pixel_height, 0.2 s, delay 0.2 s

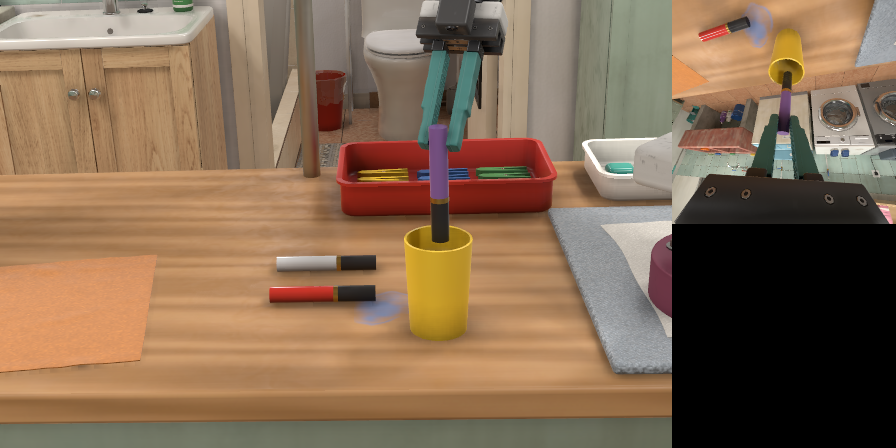R 89 286 905, -24 76 -60, 93 -1 -38, 16. Camera 490, -2 38 92, 100 4 0

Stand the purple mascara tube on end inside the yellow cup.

R440197140501500501484
